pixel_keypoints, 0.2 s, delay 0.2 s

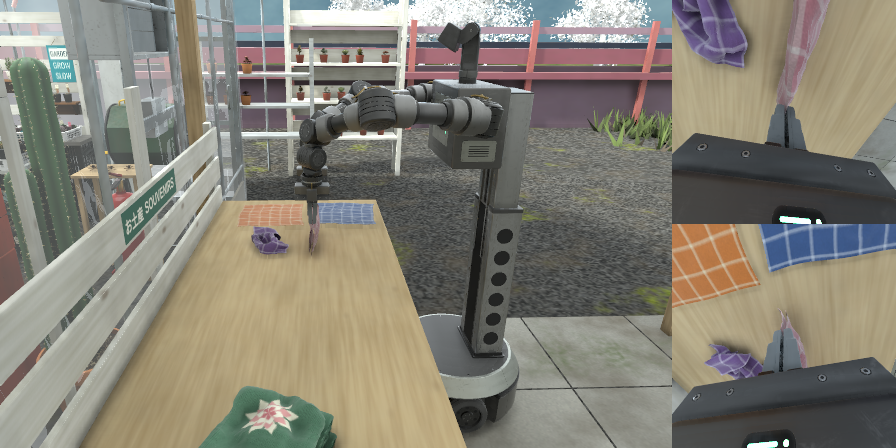R -88 -95 1795, 0 93 36, 100 -1 3, 2. L -78 -15 1581, 0 93 36, 100 -1 3, 2. Base. Camera 1486, 0 -93 -36

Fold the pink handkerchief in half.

R479417502478463502481464502 L480443502481495501477495502 B500500500
